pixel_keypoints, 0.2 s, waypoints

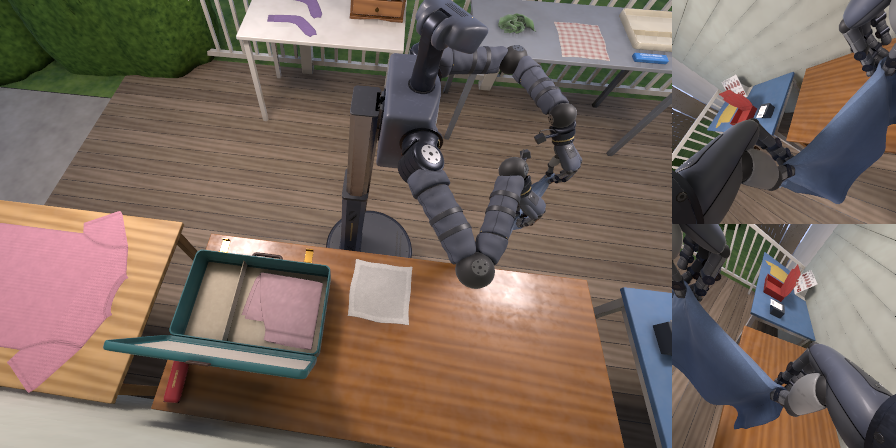R 600 -24 1088, 3 48 88, 87 42 -26, 0, tips 19 33 125, 21 51 126, 2 47 125, -12 47 122, -28 49 110. L 744 -156 1157, 1 49 87, -53 -74 42, 0, tips 15 -36 125, 22 -51 126, 6 -51 127, -13 -48 122, -28 -49 109. Base. Camera 1392, 0 -47 -88

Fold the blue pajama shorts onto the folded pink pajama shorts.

R701457500680486499684488501t501539481i497477489m503490494r500501500l500500500 L733396500711429498714432502t505462481i497523489m499514492r500500499l500499500 B442500500
